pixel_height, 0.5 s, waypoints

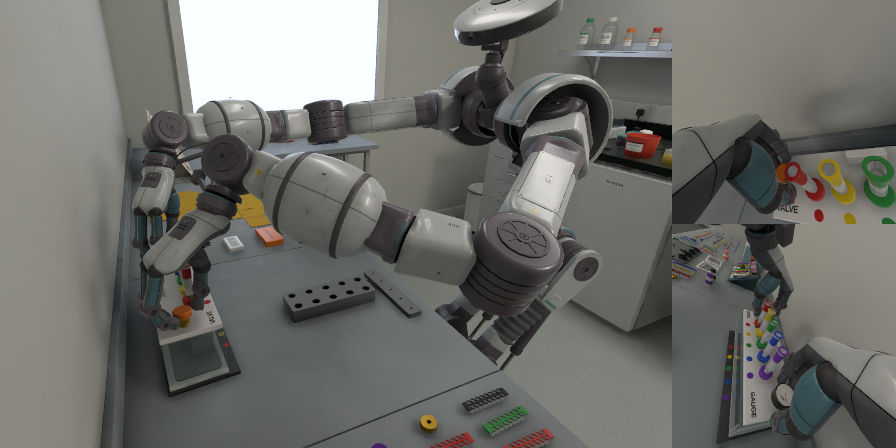R -369 396 779, 0 100 -2, -10 -2 -99, 44, tips 21 26 153, 34 91 155, 9 90 154. L -252 396 555, -1 100 -1, 58 1 81, 33, tips 21 -31 153, 34 -85 154, 9 -85 154. Base. Camera 544, 0 40 92, 100 -1 0

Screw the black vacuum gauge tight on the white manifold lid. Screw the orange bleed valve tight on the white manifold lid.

R164245149500492500501t500500500i500499500m500499500 L182307147499492500501t500500500i500501500m500500500 B500500500
